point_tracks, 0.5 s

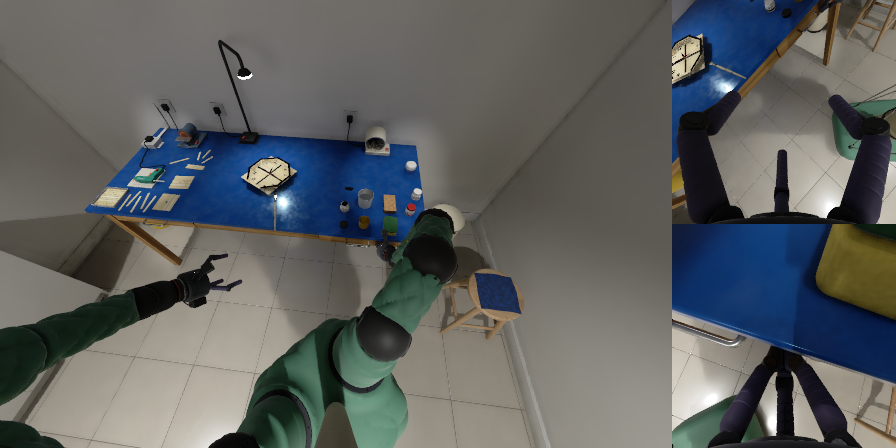R 218 112 1190, -17 -17 97, 76 -65 2, 2. L -351 160 758, 51 -13 85, 81 41 -42, 102. Camera 1722, 0 -56 -83
0: (385.7, 251.2, 1.073)
1: (375.2, 245.9, 1.190)
2: (378.4, 243.1, 1.190)
10: (191.7, 284.2, 0.656)
11: (241.1, 280.8, 0.733)
12: (218.5, 262.5, 0.784)

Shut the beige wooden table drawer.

0: (385.6, 250.2, 1.076)
1: (375.3, 244.8, 1.193)
2: (378.2, 242.3, 1.193)
10: (191.7, 284.2, 0.656)
11: (241.0, 280.8, 0.733)
12: (218.5, 262.4, 0.784)
